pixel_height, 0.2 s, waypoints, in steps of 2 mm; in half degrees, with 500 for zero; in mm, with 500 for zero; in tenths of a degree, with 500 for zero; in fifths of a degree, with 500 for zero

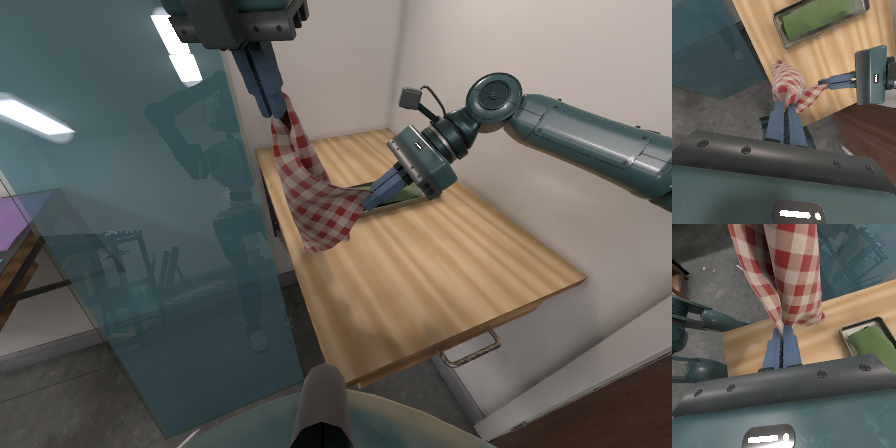R 54 254 341, -74 67 -13, -24 -7 97, 2. L -73 98 315, 13 96 27, 96 -5 -27, 4. Base. Head -2 42. Camera 1251, 0 67 74, 100 0 0

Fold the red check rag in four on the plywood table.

R377194502504495489501 L269110574498516504502
